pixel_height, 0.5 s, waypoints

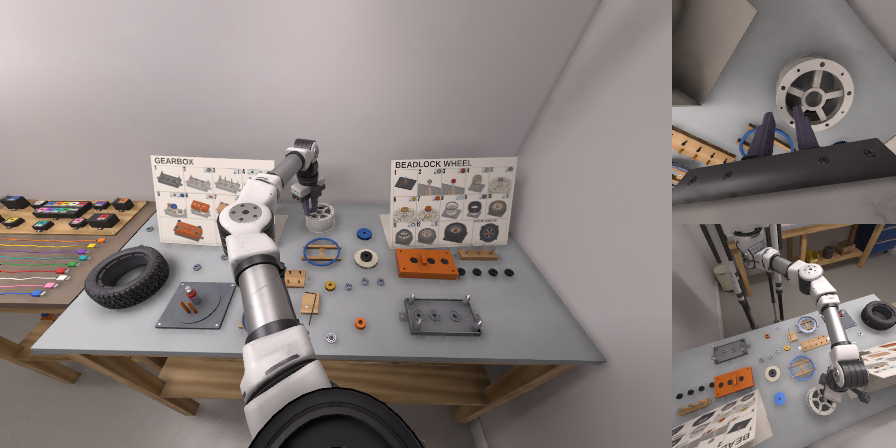R -90 533 668, 0 100 1, 66 -1 75, 26. Base. Head 0 42. Camera 625, 0 67 74, 100 0 0

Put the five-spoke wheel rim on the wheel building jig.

R309216062 B500500500
